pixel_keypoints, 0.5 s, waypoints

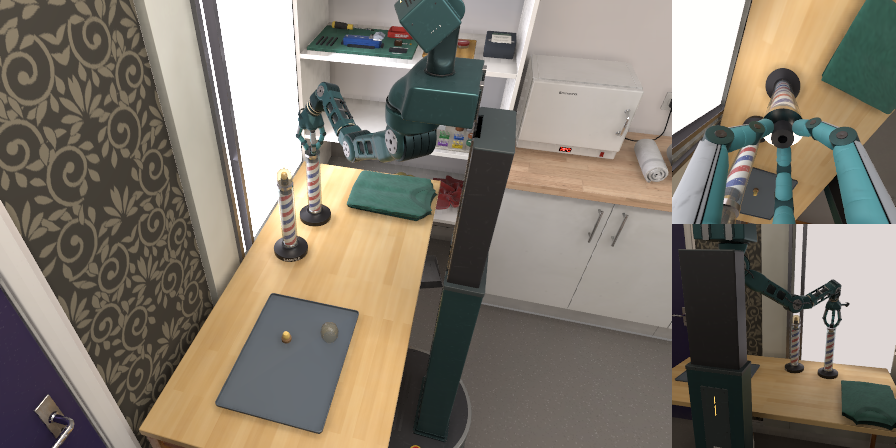R -89 -289 1815, 2 77 64, 93 22 -29, 27, tips 0 -23 152, 18 10 152, -19 11 152. Base. Camera 1271, -1 -77 -64

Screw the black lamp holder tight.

R474342500471385494480384506t500503501i499500501m501499501 B500500500
